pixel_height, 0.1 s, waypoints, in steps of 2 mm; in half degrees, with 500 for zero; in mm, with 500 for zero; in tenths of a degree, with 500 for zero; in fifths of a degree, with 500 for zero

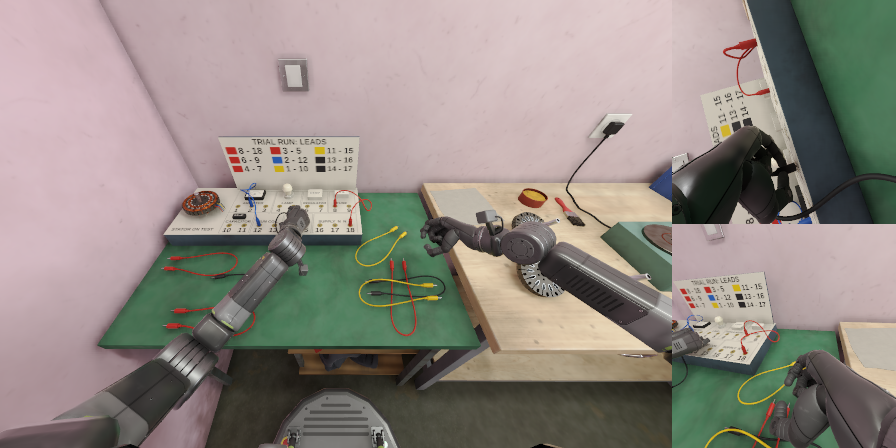R 232 467 390, -67 74 3, 4 0 100, 12, tips 17 28 106, 17 66 108, 6 44 74, -10 40 66, -21 39 60. L -165 530 546, -63 43 65, -71 3 -70, 0, tips 15 -36 106, 18 -56 109, 7 -45 63, -10 -43 56, -22 -41 51. Base. Head 0 45. Camera 1458, 0 71 71, 100 0 0

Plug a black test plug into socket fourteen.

R421243495500500500501t500499501i500501500m500500500r500500500l500500500 L287224453498500500501t507475483i506523481m500500501r500500499l501502502 B500500500 E496498
